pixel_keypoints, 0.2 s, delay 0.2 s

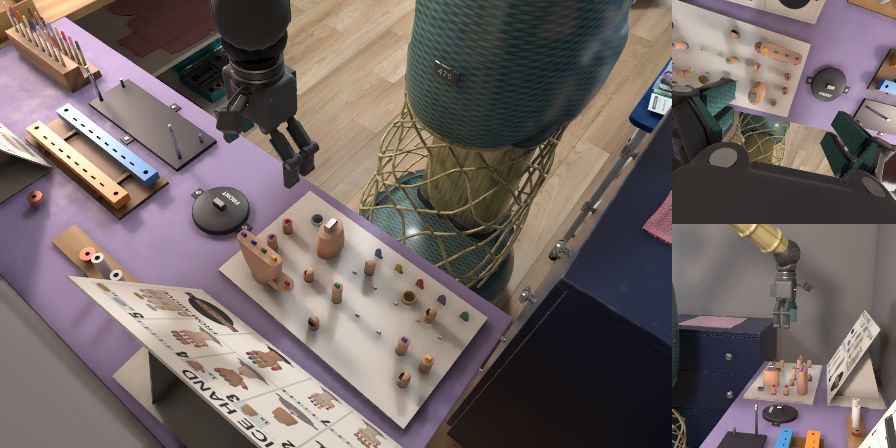R -97 -100 739, -2 57 82, -74 -56 37, 112. Camera 1628, 2 -57 -82

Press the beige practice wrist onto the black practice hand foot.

R430303508460424518416376497
